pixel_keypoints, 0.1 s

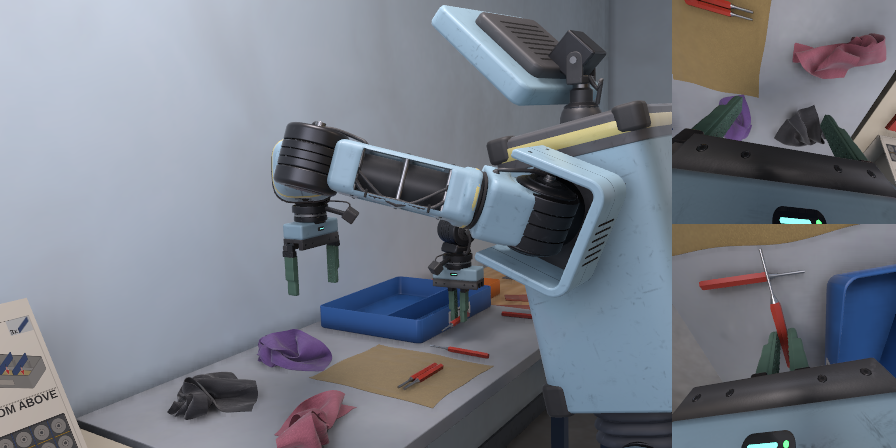R 293 219 1710, 5 99 14, -84 -4 54, 13. L -43 113 1388, 5 99 14, -61 14 -78, 110. Base. Camera 534, -5 -99 -14

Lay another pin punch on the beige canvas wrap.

R612569473617645475609644471 L474494500455596500497576500 B500500500
